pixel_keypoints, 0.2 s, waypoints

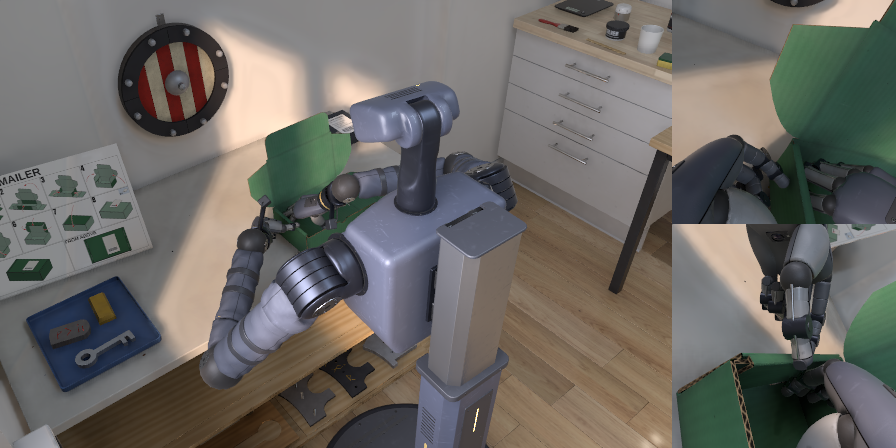R -83 17 1750, -1 58 82, -98 -15 9, 95, tips 14 -8 122, 20 96 126, 3 107 125, -13 107 121, -28 103 103. L -139 8 1690, 67 3 74, 70 28 -65, 36, tips 32 -10 123, 17 -78 126, 7 -44 74, -10 -40 65, -21 -39 59. Base. Camera 1143, -3 -77 -64

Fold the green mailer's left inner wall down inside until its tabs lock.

R466475496488516498445509495t504500500i506504499m505509497r500500500l499501499 L428516510462520520450506511t480498501i504503500m500500500r500500500l500500500 B500500499
